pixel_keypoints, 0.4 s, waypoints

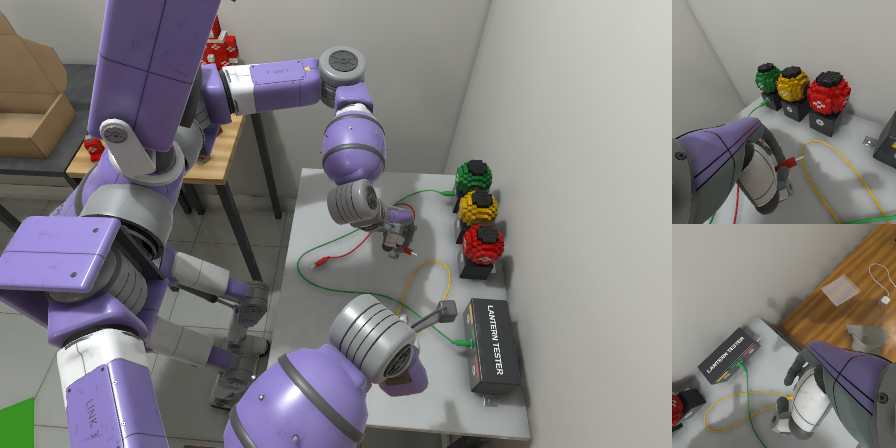R 110 177 634, 16 -19 97, 26 95 15, 9, tips 18 29 106, 18 64 107, 7 43 74, -10 40 66. L 138 59 874, 19 78 59, -58 58 -58, 0, tips 18 -38 105, 19 -59 107, 7 -45 63, -10 -43 56. Base. Camera 823, -2 -58 -81

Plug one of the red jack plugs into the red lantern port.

R571737500568656499573686500t500500500i500500500m500500500r500500500 L574478506583546511584535513t501492496i501508496m500500500r500500500 B500500500
